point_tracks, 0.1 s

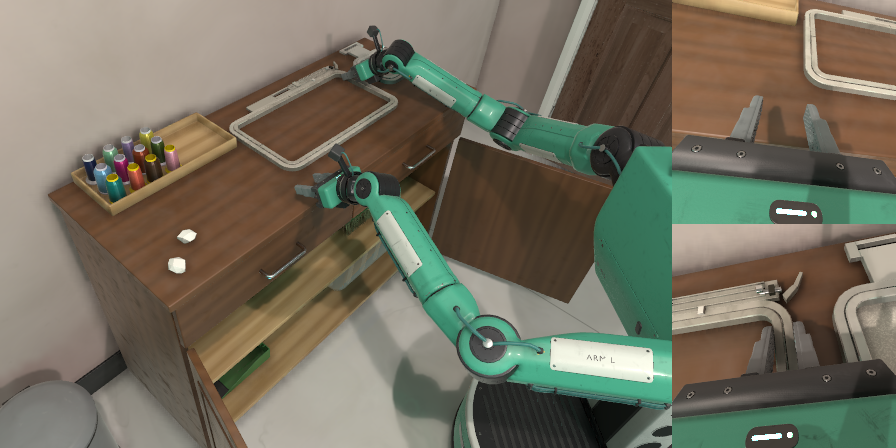R 40 -457 1629, -63 1 78, 66 -51 55, 23. L -60 -91 1210, -68 -12 72, 67 -49 56, 48. Camera 1652, 6 -70 -71
0: (375.0, 63.8, 1.536)
1: (343.4, 76.0, 1.618)
2: (352.5, 71.0, 1.641)
10: (345.3, 186.4, 1.123)
11: (318.7, 176.1, 1.228)
12: (297.8, 189.7, 1.191)

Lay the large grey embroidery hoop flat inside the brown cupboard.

0: (380.0, 66.2, 1.528)
1: (350.4, 76.9, 1.616)
2: (354.6, 74.6, 1.627)
10: (345.0, 186.7, 1.123)
11: (318.4, 176.5, 1.228)
12: (297.5, 190.0, 1.190)
